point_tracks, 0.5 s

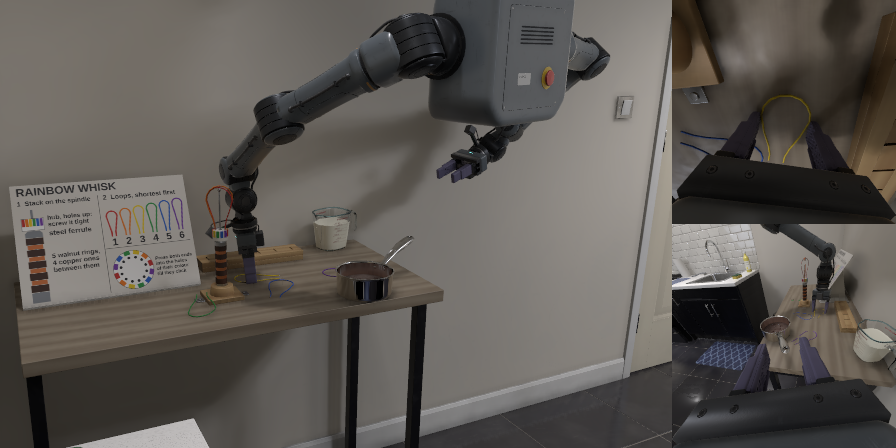R 319 -140 1908, -73 43 -53, -67 -27 70, 43. L -228 134 1788, 8 96 28, -17 -26 95, 65. Base. Camera 617, 2 -96 -26
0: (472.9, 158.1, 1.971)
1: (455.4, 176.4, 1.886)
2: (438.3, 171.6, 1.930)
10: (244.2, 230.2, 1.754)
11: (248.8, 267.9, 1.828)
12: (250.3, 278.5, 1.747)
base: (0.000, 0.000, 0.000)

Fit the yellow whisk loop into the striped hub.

0: (473.0, 158.0, 1.971)
1: (455.5, 176.4, 1.886)
2: (438.3, 171.5, 1.929)
10: (247.2, 206.7, 1.743)
11: (251.3, 245.4, 1.815)
12: (251.2, 254.9, 1.742)
